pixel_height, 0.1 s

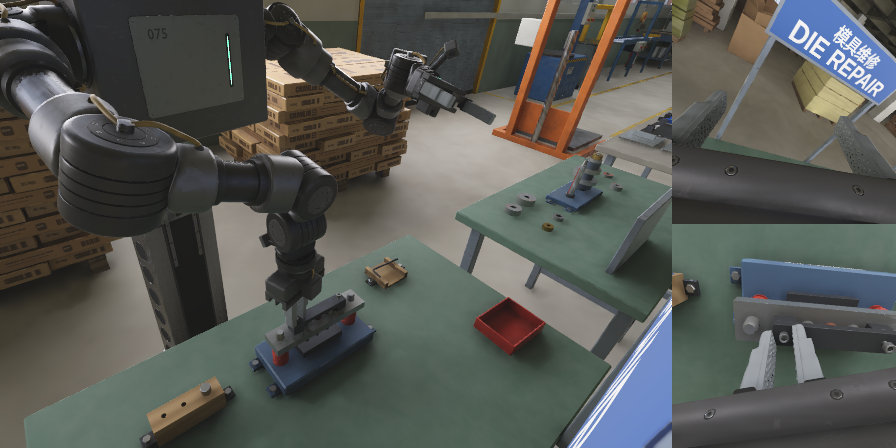R -43 539 488, 0 100 0, 55 0 84, 19. L 252 185 674, 43 7 -90, -84 -34 -43, 110. Base. Camera 670, 3 55 83, 100 -6 0

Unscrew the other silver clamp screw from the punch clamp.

R295315131500488500500 L468108485 B500500500
